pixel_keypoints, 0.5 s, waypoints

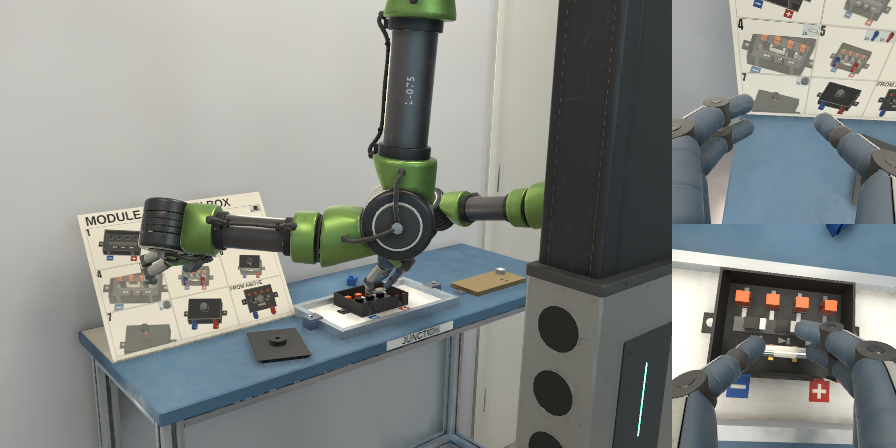R 95 141 1573, -33 68 66, 69 -31 66, 29, tips 0 -24 146, 12 17 146, -12 25 147. L -299 83 1227, -47 40 79, 82 -14 56, 50, tips 0 34 146, 12 -33 146, -12 -33 147. Base. Camera 1434, 0 -97 -24

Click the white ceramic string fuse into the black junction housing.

R560554505535608507545599501t500504499i500500500m500494499 L354530500354562501314572499t500500500i500500500m500500500 B500500500
